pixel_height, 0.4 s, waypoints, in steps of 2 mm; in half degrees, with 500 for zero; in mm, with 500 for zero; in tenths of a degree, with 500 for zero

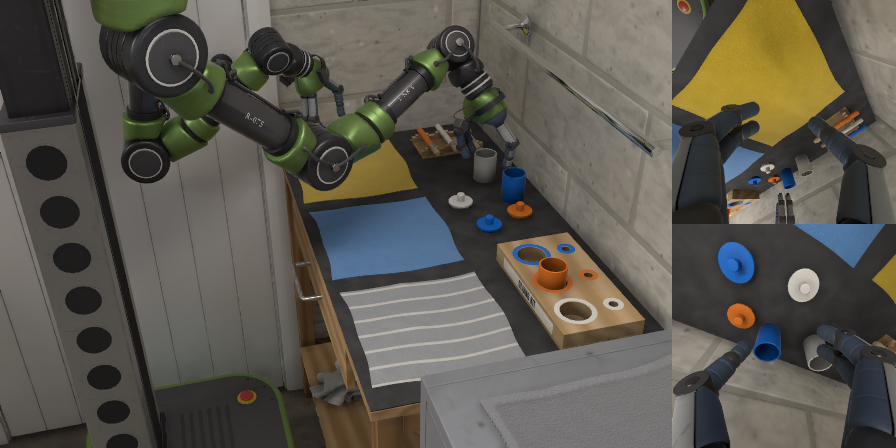R 272 734 1422, 12 98 14, -74 0 68, 72, tips 0 -45 145, 12 44 147, -12 44 146. L -44 730 1613, 33 94 8, 56 -26 79, 54, tips 0 36 146, 12 -35 146, -12 -35 146. Base. Camera 1649, -2 53 85, 100 5 0

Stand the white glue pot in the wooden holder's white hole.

R483140449501500504501t500500500i500500500m500500500 L331119460499499500500t500500499i500500500m500500500 B500500500
